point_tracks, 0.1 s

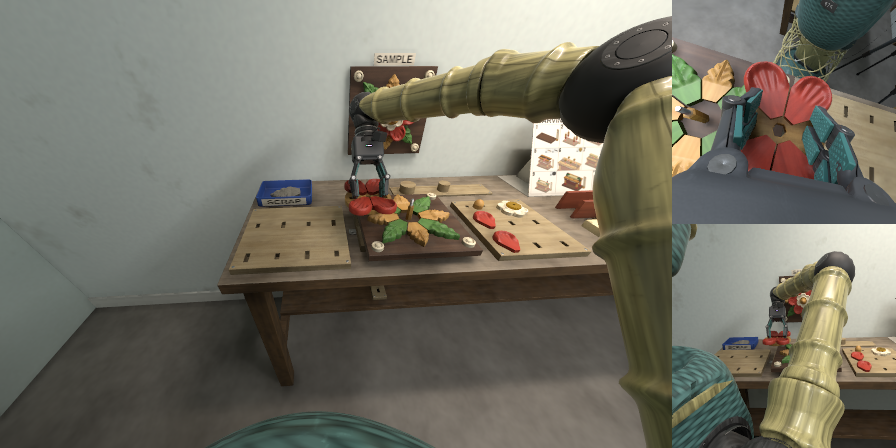R 92 -88 613, 5 100 -5, -100 4 -6, 64. Camera 405, 0 -80 -60
0: (366.0, 147.8, 0.619)
1: (383.6, 190.3, 0.616)
2: (353.1, 191.4, 0.611)

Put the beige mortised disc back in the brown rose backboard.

0: (385.2, 143.8, 0.617)
1: (401.3, 186.4, 0.613)
2: (374.7, 187.5, 0.609)
